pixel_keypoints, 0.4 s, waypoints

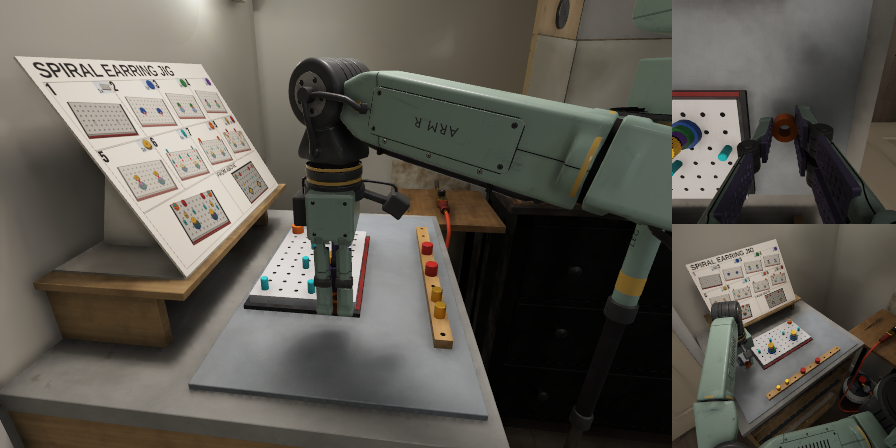R 1 91 475, 2 93 38, -14 38 -92, 22. Base. Camera 345, -1 -92 -38

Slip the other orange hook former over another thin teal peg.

R440442626448555592444565638 B500500500
